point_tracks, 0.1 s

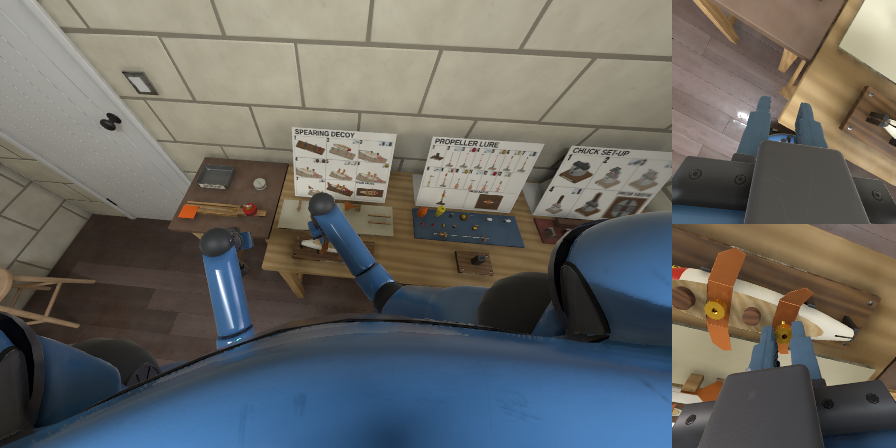R -42 56 834, -1 49 87, -92 33 -19, 17. L -314 65 772, -10 9 99, 97 -22 12, 28. Camera 863, 0 -49 -87
0: (322.4, 222.3, 0.729)
1: (328.5, 236.4, 0.838)
2: (319.2, 239.8, 0.831)
10: (231.6, 241.9, 0.653)
11: (251.0, 240.4, 0.774)
12: (236.9, 243.6, 0.769)

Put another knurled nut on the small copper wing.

0: (322.7, 222.9, 0.731)
1: (326.6, 237.6, 0.838)
2: (321.6, 239.5, 0.834)
